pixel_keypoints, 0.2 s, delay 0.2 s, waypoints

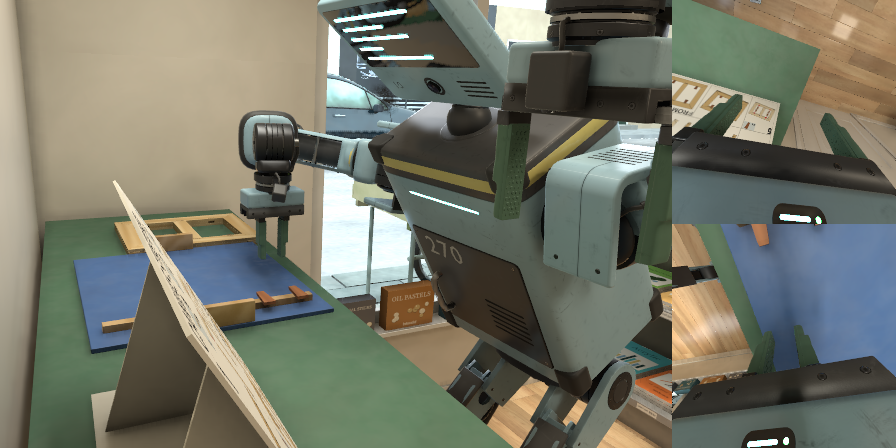R -123 52 1084, -4 96 27, -89 8 -45, 29. L 166 -2 399, -4 97 25, 49 24 -84, 110. Base. Camera 388, 4 -97 -25

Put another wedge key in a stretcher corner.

R447458449458552451433556451 L759229499822532500665466500 B500501500
